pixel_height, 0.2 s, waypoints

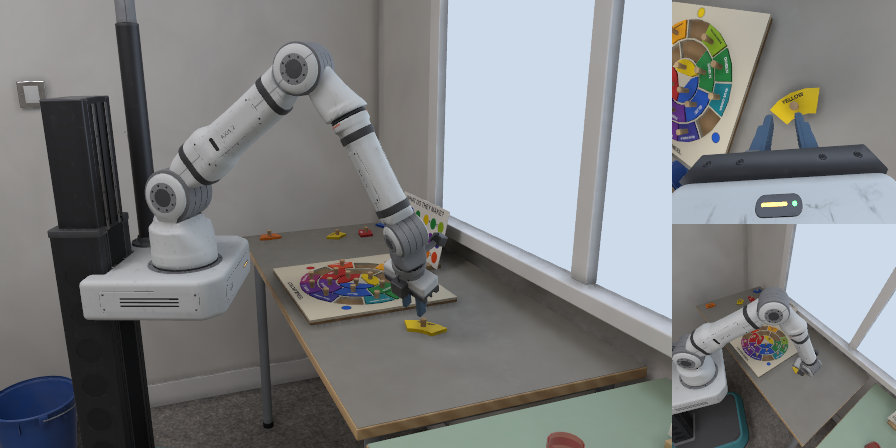R 160 510 1189, 14 86 48, 68 27 -68, 30. Base. Camera 575, -1 26 97, 100 2 0

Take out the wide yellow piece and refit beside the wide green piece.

R416304066485450487500 B500500500
